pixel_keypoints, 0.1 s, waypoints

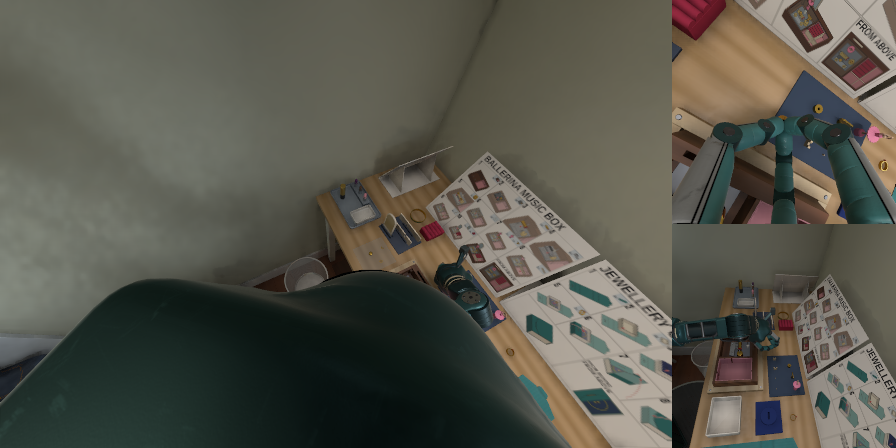R 389 176 742, 48 15 87, 52 74 -42, 1, tips 0 -9 151, 7 4 151, -8 5 151. Base. Camera 1607, 0 -48 -88

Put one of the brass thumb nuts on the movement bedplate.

R586590476588580479591584485t500511494i484491489m515491490 B500500500
